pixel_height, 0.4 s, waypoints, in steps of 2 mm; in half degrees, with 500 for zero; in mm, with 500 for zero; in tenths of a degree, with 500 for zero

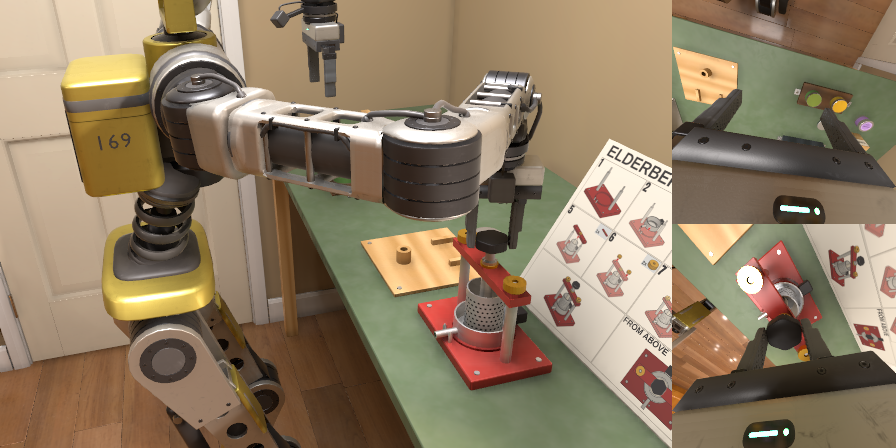R 212 436 775, 0 100 0, 100 0 -10, 47. L -37 323 1229, 0 100 0, -28 0 96, 110. Base. Camera 1417, -1 46 89, 100 3 0

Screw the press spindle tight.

R491238490500505500523 L321082547 B500500500
